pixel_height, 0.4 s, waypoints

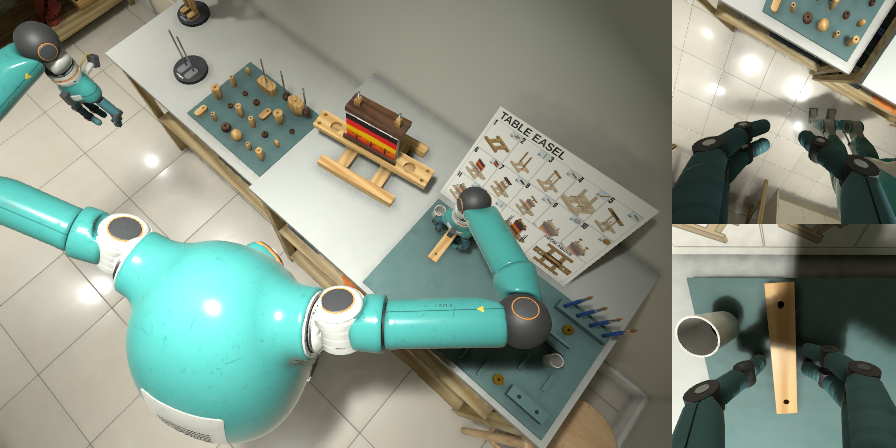R 296 1074 370, 0 100 -1, 77 0 -64, 38, tips 0 -28 145, 12 27 147, -12 27 147. L -562 800 579, 0 100 0, 95 0 -33, 30, tips 0 25 146, 12 -23 147, -12 -23 147. Base. Camera 1102, -2 93 36, 100 2 0

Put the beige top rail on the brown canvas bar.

R448236026500500500491t500505500i500495500m500495500 L106118302500500500499t500501500i500500500m500500500
